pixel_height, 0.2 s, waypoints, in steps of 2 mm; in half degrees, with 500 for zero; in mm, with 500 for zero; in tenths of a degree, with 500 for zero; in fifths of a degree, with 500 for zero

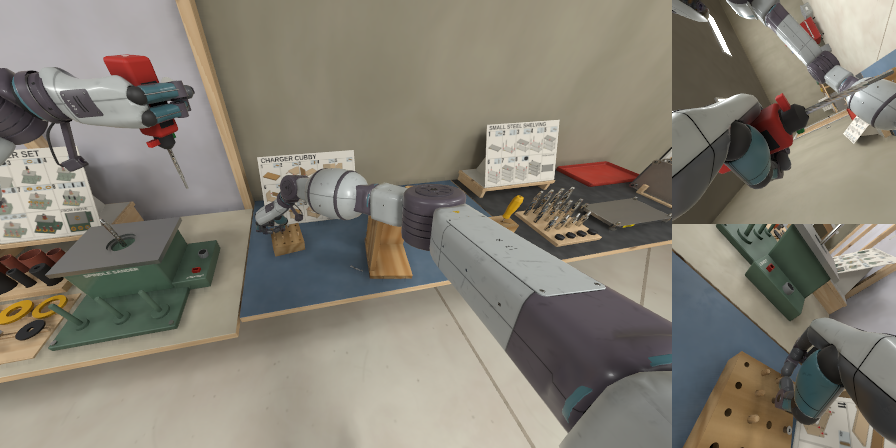R -251 615 662, -4 96 26, -99 0 -15, 0, tips 24 46 133, 28 67 135, 9 54 84. L -260 92 456, 56 2 83, -82 11 56, 0, tips 13 -57 141, 27 -38 131, 8 -44 97. Base. Head -11 41. Camera 1443, 0 66 76, 100 0 0

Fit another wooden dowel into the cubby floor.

R272227425500500500500t501508497i501493497m500501497 L190096676499500500500t504482492i499503497m500505495 B500500500
